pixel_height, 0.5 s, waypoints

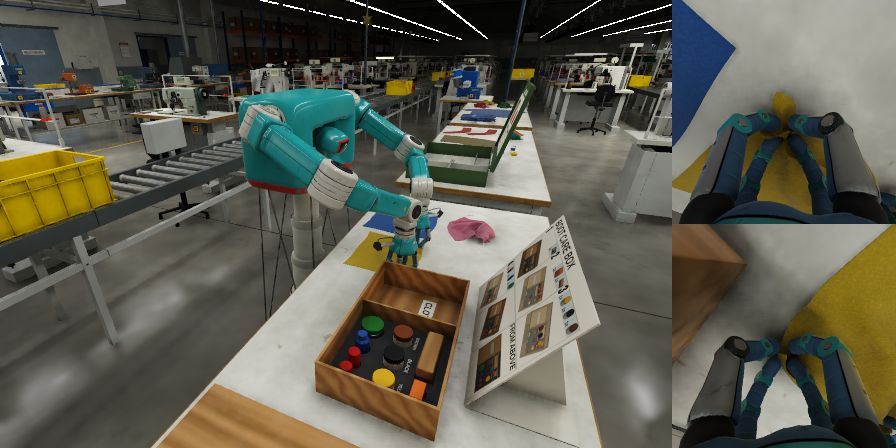R 202 604 915, 1 100 0, 44 -1 90, 16, tips 0 -15 122, 15 0 121, 0 15 121, -14 0 121. L 281 604 1087, 0 100 0, 90 0 -44, 16, tips 0 15 122, 14 0 121, 0 -15 121, -16 0 121. Base. Camera 616, 0 43 90, 100 1 0

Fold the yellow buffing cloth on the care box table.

R401270012500500500510t500496501i504500502m500503502r496500502 L414243012500500500495t500496498i494500498m500506498r506500498 B500500500
